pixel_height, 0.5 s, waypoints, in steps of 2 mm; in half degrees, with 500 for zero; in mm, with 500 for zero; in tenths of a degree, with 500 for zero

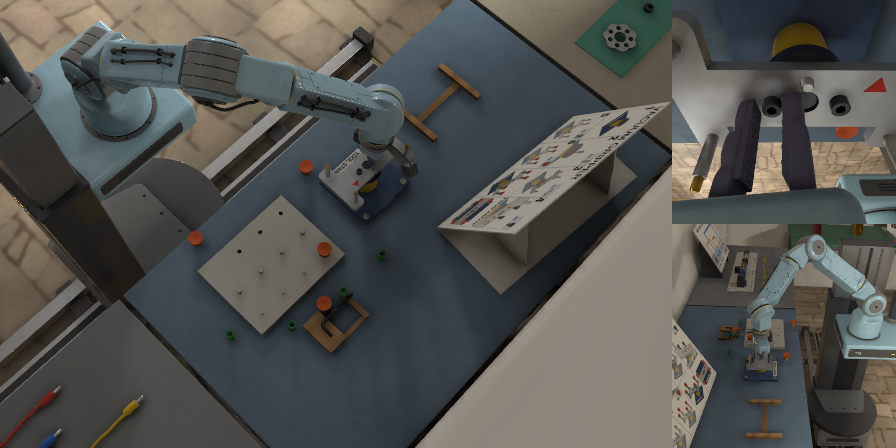R 102 1482 743, -1 100 1, -53 0 -85, 17. Base. Camera 2387, 2 93 37, 100 -2 0

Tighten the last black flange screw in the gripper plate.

R373157452500503500483 B500500500
